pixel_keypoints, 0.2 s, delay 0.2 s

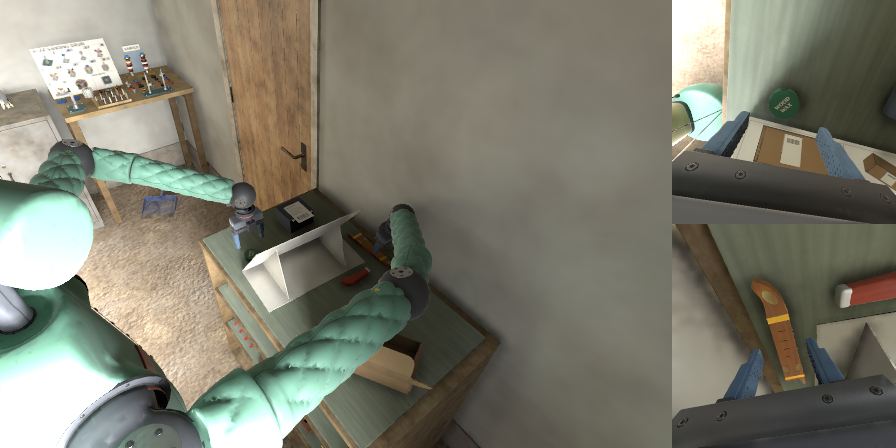R 174 86 1470, -24 53 81, -77 40 -49, 56. L -320 57 1423, -4 73 68, 79 -40 47, 86. Base. Camera 1135, 4 -73 -68

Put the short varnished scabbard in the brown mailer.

R545510538541528533529538538 L410485500 B500500500
